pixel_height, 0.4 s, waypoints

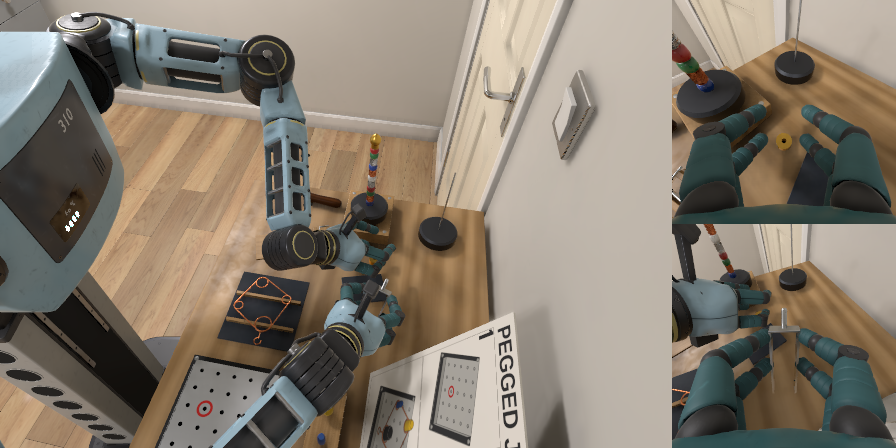R 67 609 352, 40 53 75, 85 8 -51, 24, tips 19 -20 130, 19 21 131, -19 21 131, -19 -20 130. L 83 649 503, 69 56 45, 55 0 -84, 36, tips 19 26 131, 19 -26 131, -19 -26 131, -19 26 131. Base. Camera 699, 0 76 65, 100 -1 0

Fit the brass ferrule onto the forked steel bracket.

R374302090500500500485t500526488i500458474m500458474r500540475 L376251029500500500501t500500500i500500500m500500500r500500500 B500500500
